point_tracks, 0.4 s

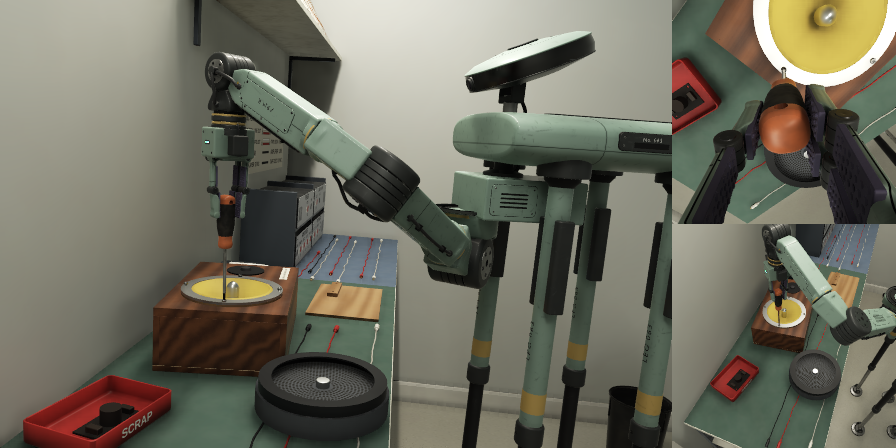R -207 -31 1067, -6 99 16, 77 -5 64, 31. Base. Camera 462, 7 -99 -15
0: (227.2, 142.2, 1.048)
1: (212.8, 207.0, 1.051)
2: (237.2, 206.0, 1.083)
base: (0.000, 0.000, 0.000)

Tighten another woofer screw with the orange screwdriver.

0: (229.0, 143.9, 1.050)
1: (221.2, 207.6, 1.070)
2: (231.4, 208.5, 1.068)
